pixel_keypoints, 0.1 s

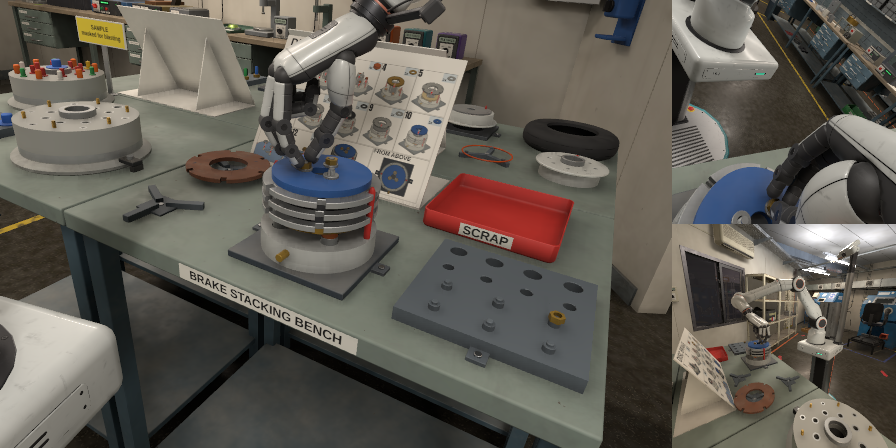R -40 -104 682, -8 89 45, -97 3 -23, 1, tips 20 62 173, 34 83 178, 9 85 178, -14 58 89, -30 56 80. Base. Camera 1264, 7 -89 -46

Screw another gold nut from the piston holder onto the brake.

R477271505489398509457398500t502477505i500506501m500502500r500500503l500500502 B500500500
